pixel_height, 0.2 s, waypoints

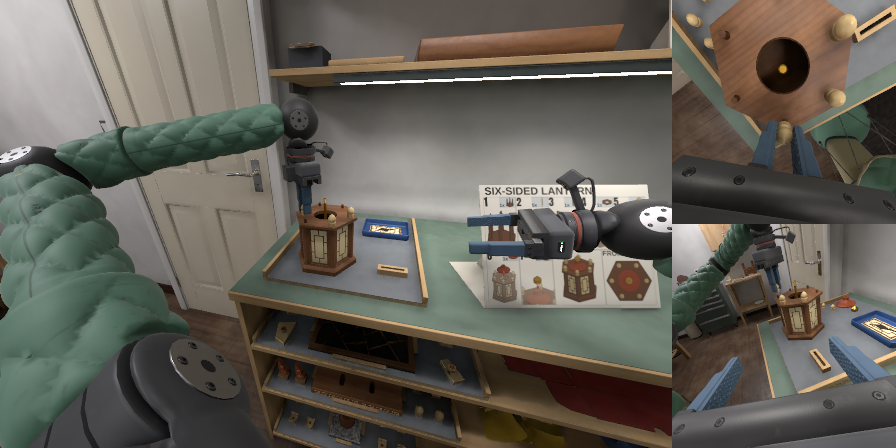R 268 203 382, -86 26 43, 45 0 89, 110. L -82 214 548, 0 100 0, 52 0 -85, 19. Base. Camera 420, 0 43 90, 100 0 0

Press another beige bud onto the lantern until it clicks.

R474232216 L304208203500500500481 B500500500
